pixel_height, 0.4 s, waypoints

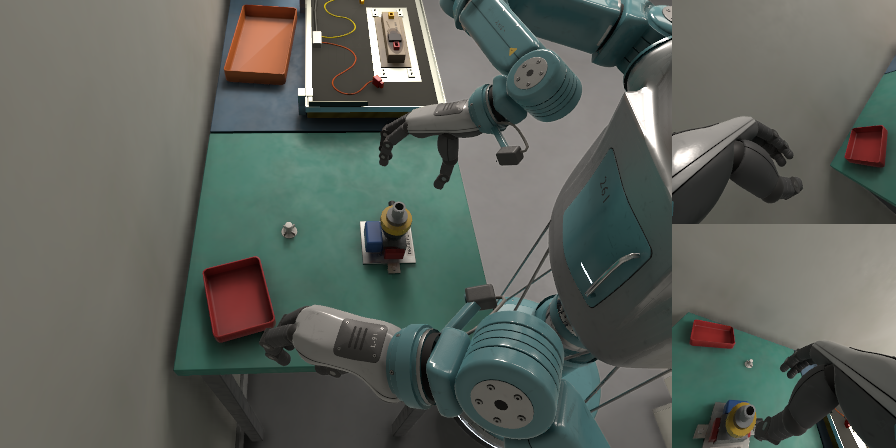R 136 552 469, -15 99 -8, -88 -9 46, 76, tips 15 2 125, 24 92 125, 6 92 125. L -18 486 150, -34 94 5, 89 34 -30, 26, tips 15 -26 124, 24 -67 125, 7 -67 125. Base. Camera 767, 2 84 55, 100 -3 0

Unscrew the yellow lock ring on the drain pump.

R406195146500510498501t500501500i500499501m500499500 L309374218500500500501t500500500i500500500m500500500
